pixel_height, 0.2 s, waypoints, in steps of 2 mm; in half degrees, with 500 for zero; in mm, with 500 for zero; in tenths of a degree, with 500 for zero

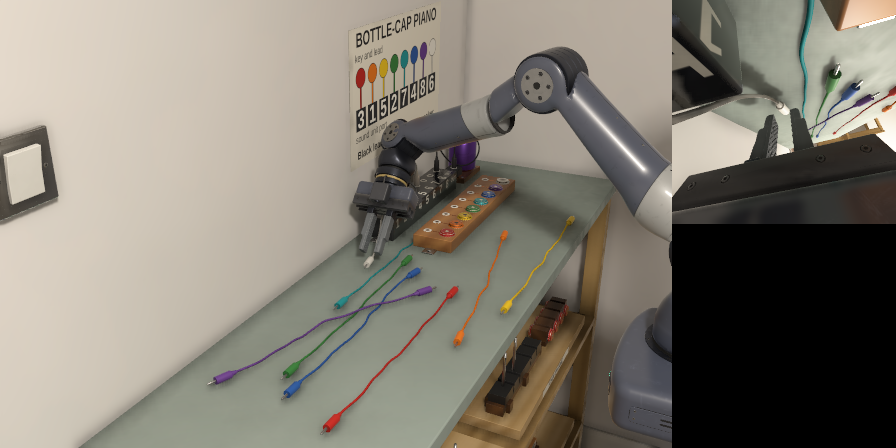R 52 616 1319, -31 72 -63, 90 0 -44, 20. Base. Camera 1467, -1 40 92, 100 2 0

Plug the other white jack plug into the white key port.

R369254419500500500500 B500500500
